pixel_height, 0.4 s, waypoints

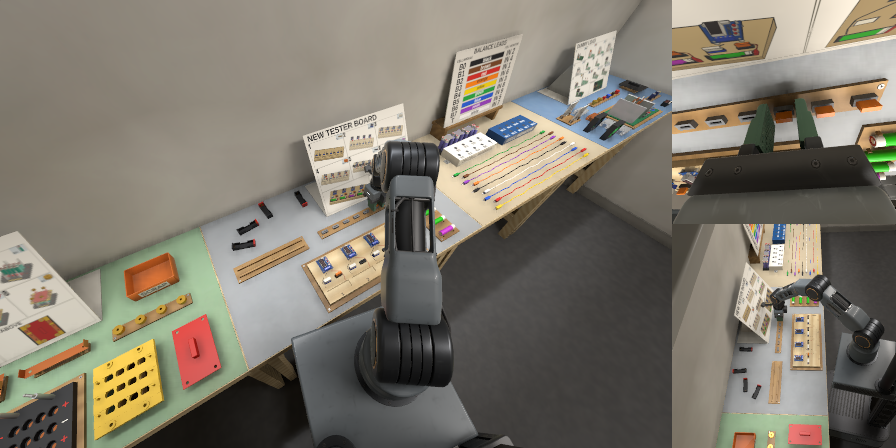R 153 718 641, 0 100 1, 86 0 52, 28. Base. Head -19 53. Camera 746, 0 80 61, 100 0 0

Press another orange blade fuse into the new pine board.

R375203028500500500472
